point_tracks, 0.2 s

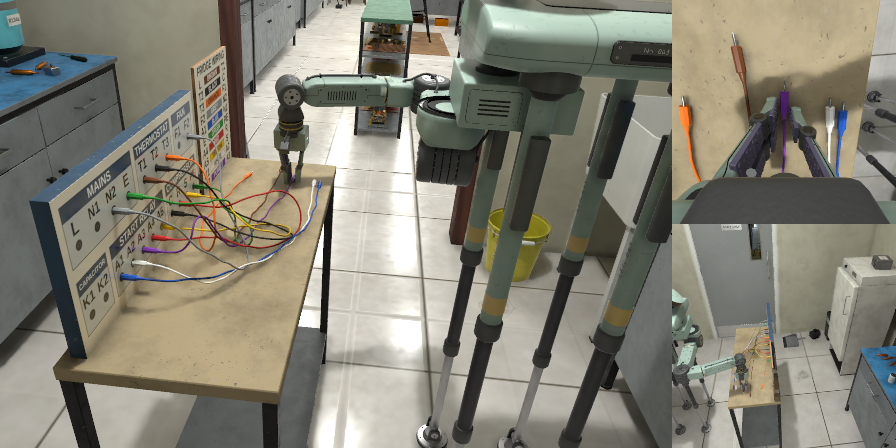R -119 -134 1472, -2 80 61, 98 12 -13, 16. Base. Camera 1410, 4 -87 -49
0: (290.6, 135.8, 1.400)
1: (285.7, 173.9, 1.475)
2: (298.3, 175.4, 1.470)
base: (0.000, 0.000, 0.000)

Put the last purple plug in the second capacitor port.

0: (290.9, 136.2, 1.400)
1: (288.8, 174.6, 1.474)
2: (295.8, 175.4, 1.471)
